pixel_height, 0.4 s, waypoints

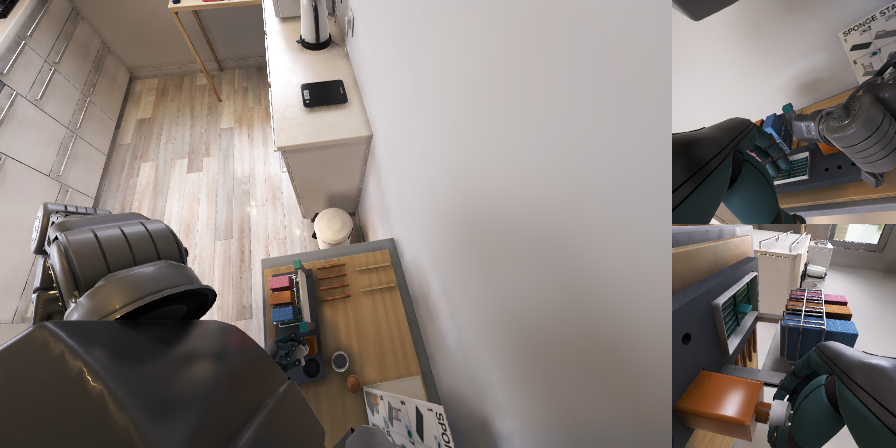R -102 746 -84, 89 45 12, -7 -12 99, 24, tips 14 26 124, 23 65 126, 6 65 125, -10 43 56. L -343 645 -129, 20 98 5, -82 20 -53, 52, tips 15 -13 125, 23 -81 126, 7 -80 125, -10 -40 66. Base. Camera 888, 0 92 39, 100 0 0

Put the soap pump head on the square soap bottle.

R301348138501499500485t504523493i498487496m499490496r500500500 L194376243500500500501m500501500r500500500 B500500500
